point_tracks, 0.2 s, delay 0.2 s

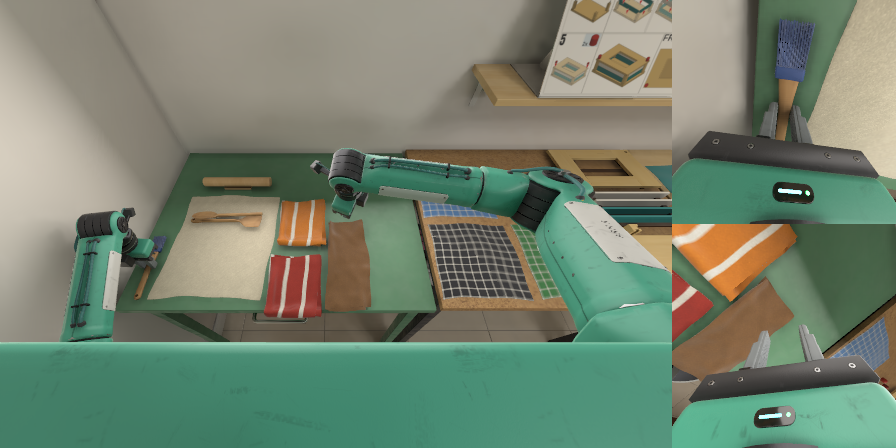R 41 -48 730, 8 29 95, 40 -88 24, 44. L -569 121 779, -11 55 83, 99 6 9, 20. Base. Head 0 55. Camera 1505, 0 -57 -82
0: (348.0, 188.2, 0.616)
1: (345.1, 215.8, 0.723)
2: (353.8, 196.4, 0.738)
10: (123.9, 244.0, 0.679)
11: (153.7, 263.3, 0.781)
12: (139.9, 262.7, 0.777)
base: (0.000, 0.000, 0.000)
head: (0.000, 0.961)

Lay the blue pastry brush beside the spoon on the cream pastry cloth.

0: (348.0, 188.2, 0.616)
1: (345.0, 215.8, 0.723)
2: (353.7, 196.4, 0.738)
10: (120.4, 235.9, 0.657)
11: (151.0, 256.7, 0.759)
12: (138.3, 255.7, 0.756)
